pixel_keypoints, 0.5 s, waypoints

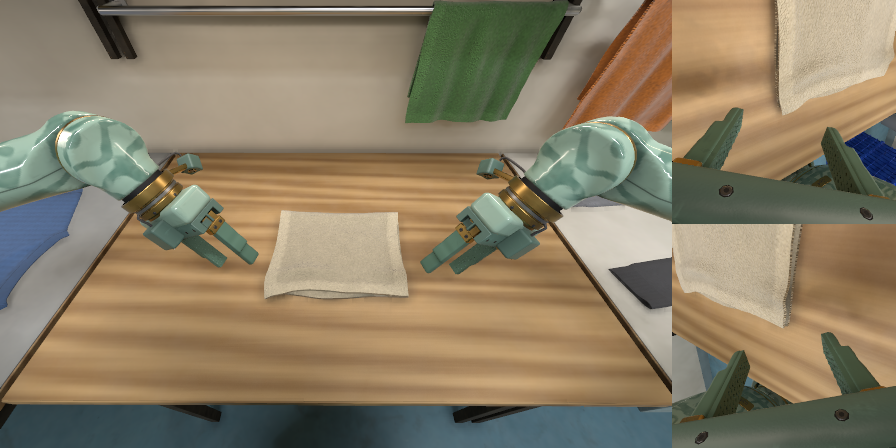R 168 62 405, -53 64 55, 79 13 60, 70. L -163 52 417, 53 65 54, 79 -15 -59, 77. Base. Head 0 48. Camera 427, 0 -67 -74

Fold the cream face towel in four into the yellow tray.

R560482380497551535572550444 L473371659515456735454459628 B500500500
